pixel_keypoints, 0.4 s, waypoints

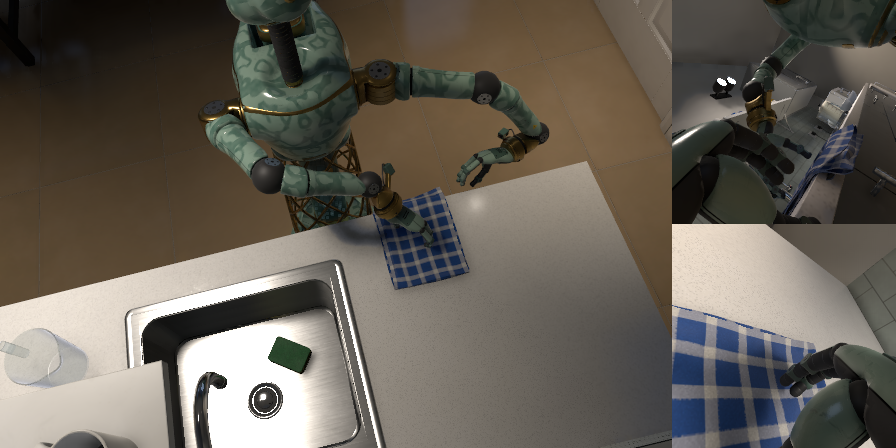R 180 21 1337, 12 41 90, 84 44 -32, 70, tips 12 -2 104, 18 81 105, 4 81 105. L 323 -105 1399, -51 75 43, 72 9 69, 40, tips 13 -13 104, 18 -66 105, 3 -66 105. Camera 2182, -11 -41 -91

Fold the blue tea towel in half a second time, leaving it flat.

R574480501559501500590525501t500500500i500500500m500500500 L660377500635437498624433502t500500500i500500500m500500500
